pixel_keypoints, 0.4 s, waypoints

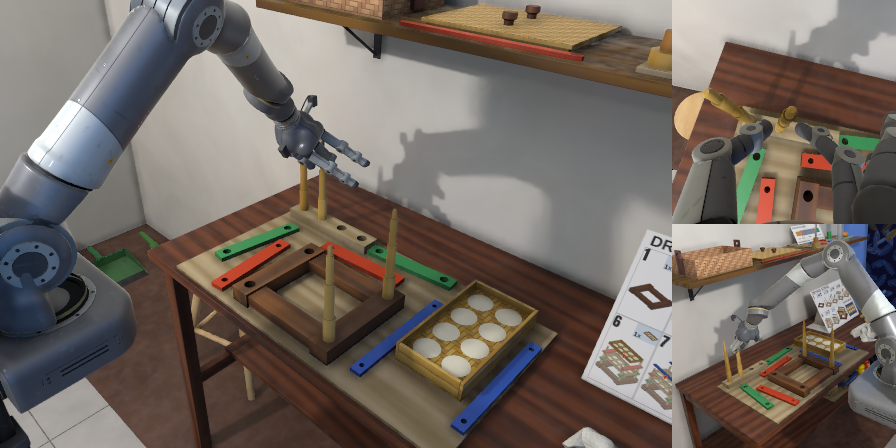R -44 -147 1373, 35 48 80, 82 26 -51, 30, tips 0 -28 176, 30 125 157, 0 25 178, -30 125 157. Camera 786, 2 -85 -52

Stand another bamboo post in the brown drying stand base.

R465369508478410506491415509t500504499i500499501m500494499r500499501
